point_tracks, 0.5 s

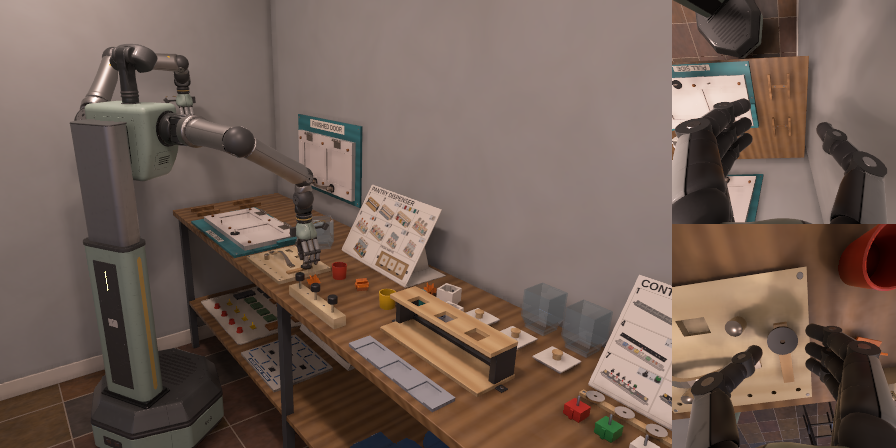R -112 130 1934, 2 95 30, 50 25 -83, 50, tips 0 -35 145, 23 33 147, 0 33 146, -23 33 147. L -731 -486 2523, 0 95 31, -45 -28 85, 76, tips 0 48 145, 23 -46 147, 0 -46 146, -23 -46 147. Base. Camera 1619, 0 -95 -32
0: (303.6, 227.3, 1.899)
1: (300.8, 255.1, 1.963)
2: (309.3, 260.7, 1.905)
3: (0.000, -0.035, 0.145)
4: (0.023, 0.033, 0.147)
5: (0.000, 0.033, 0.146)
6: (-0.023, 0.033, 0.147)
10: (183.0, 98.2, 2.486)
11: (183.2, 122.3, 2.564)
12: (187.1, 124.6, 2.482)
13: (0.000, 0.048, 0.145)
14: (0.023, -0.046, 0.147)
15: (0.000, -0.046, 0.146)
16: (-0.023, -0.046, 0.147)
base: (0.000, 0.000, 0.000)

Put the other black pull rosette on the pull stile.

0: (303.4, 233.5, 1.906)
1: (300.5, 261.0, 1.971)
2: (309.0, 266.8, 1.913)
4: (0.023, 0.032, 0.147)
10: (183.0, 98.2, 2.486)
11: (183.3, 122.3, 2.564)
12: (187.2, 124.6, 2.482)
13: (0.000, 0.048, 0.144)
